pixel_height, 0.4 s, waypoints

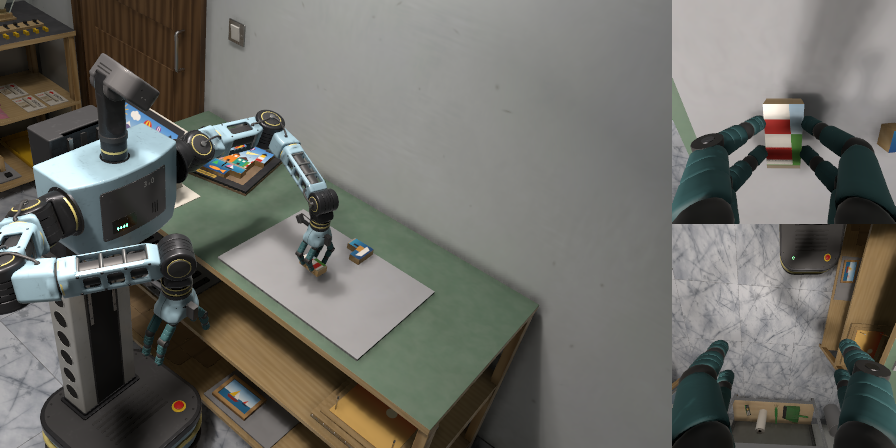R -186 1010 900, 0 100 0, 57 0 82, 112, tips 19 -66 131, 19 66 131, -19 66 131, -19 -66 131. L 113 1226 1447, 0 100 0, 70 0 71, 34, tips 19 25 131, 19 -26 131, -19 -26 131, -19 25 131. Base. Camera 1301, 9 59 80, 99 -15 0

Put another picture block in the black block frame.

R176336291500500500500 L295227081500537501485t500492498i500515496m500514496r500486496 B500500500
